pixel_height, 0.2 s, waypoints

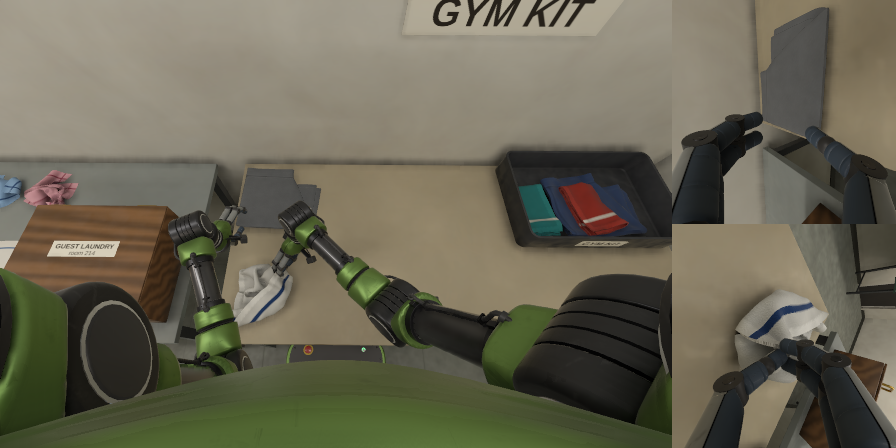R -174 874 263, -47 72 -51, -49 -69 -53, 0, tips 0 -5 145, 12 4 146, -12 2 147. L -302 806 403, 20 64 74, -11 77 -63, 46, tips 0 32 145, 12 -31 147, -12 -31 147. Base. Head 0 64. Camera 968, 0 90 44, 100 0 0

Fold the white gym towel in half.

R280269098500500500500t500530479i500476486m500474484 L239220162500500500501t500500500i500500500m500500500 B500500500
